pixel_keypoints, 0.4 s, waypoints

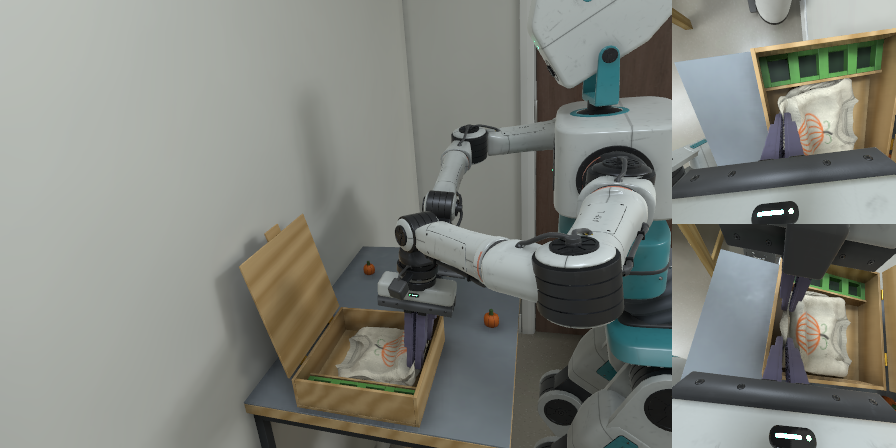R 176 218 969, -15 98 -9, -93 -11 34, 6. L 147 251 898, 4 92 38, -93 -10 35, 4. Base. Camera 609, -14 -93 -34

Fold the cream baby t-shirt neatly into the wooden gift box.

R594572500594662499579659501 L577616501566697504587703498 B500500500
